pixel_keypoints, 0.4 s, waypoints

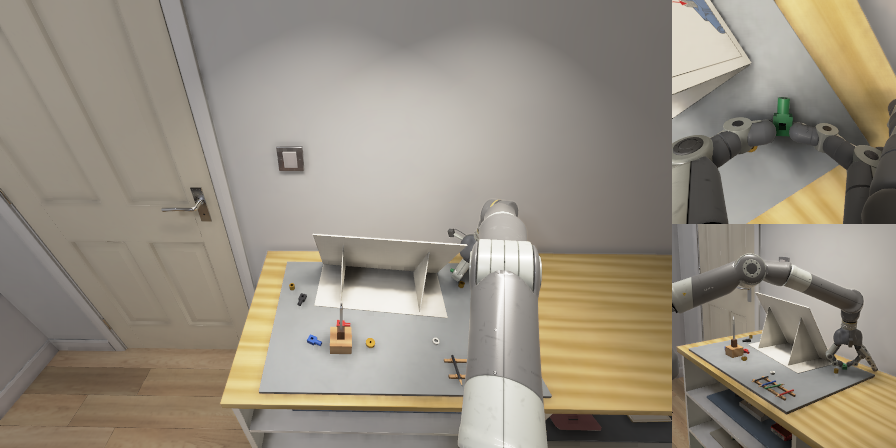R 444 172 1015, -11 72 69, 66 -46 59, 13, tips 0 -21 158, 30 114 165, 0 16 160, -30 116 164. Base. Camera 1574, 0 -81 -59

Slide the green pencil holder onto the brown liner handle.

R639531487622566492625561484t500504499i500489507m500495498r500487509 B500500501
